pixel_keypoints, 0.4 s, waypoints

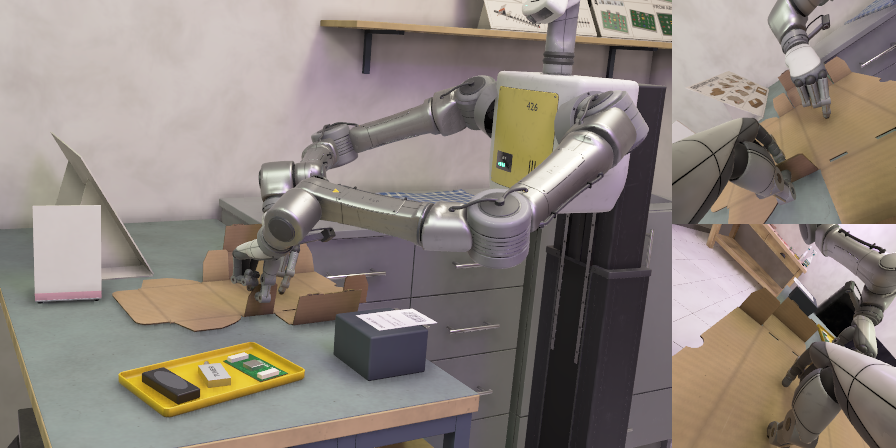R -122 125 1717, -22 97 14, 32 21 -92, 34, tips 13 15 133, 17 83 135, 7 47 78, -11 44 70. L -151 141 1540, -13 93 34, 59 35 -73, 0, tips 19 -45 122, 21 -59 124, 7 -47 76, -11 -43 68. Base. Camera 522, 6 -97 -22

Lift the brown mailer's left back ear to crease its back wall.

R453512502439588503445600500t500501500i500503500m500500500r500500499 L438513507429604503424598503t502482491i502518489m500500495r500499495 B500500500
